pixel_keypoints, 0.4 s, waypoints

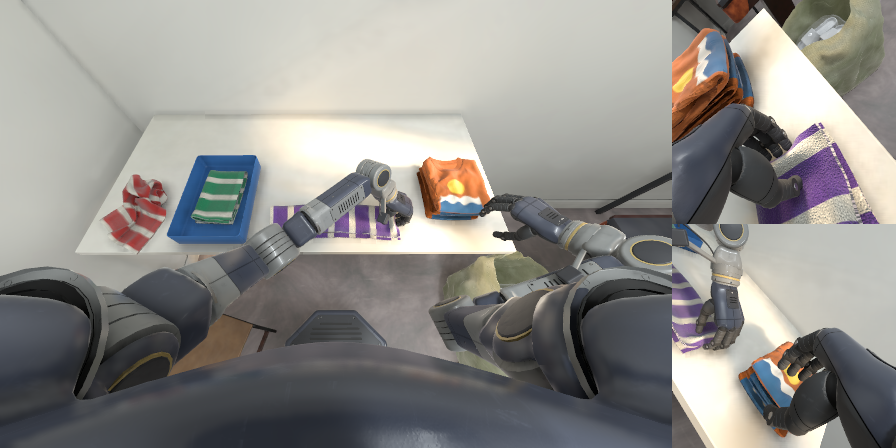R 387 -2 555, -19 15 97, -46 -89 5, 44, tips 15 17 125, 21 76 125, 4 76 126, -13 77 122, -28 79 109. L 185 -6 738, -10 46 88, -100 -6 -8, 31, tips 15 -23 125, 21 -69 125, 4 -68 125, -12 -69 122, -28 -70 109. Base. Head 0 62. Camera 666, 0 -47 -88

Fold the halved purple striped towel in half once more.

R707483501661516500647478501m500500500 L566466502548496502558496501t500491500i500508500m500509500r500509500l500508500 B500500500
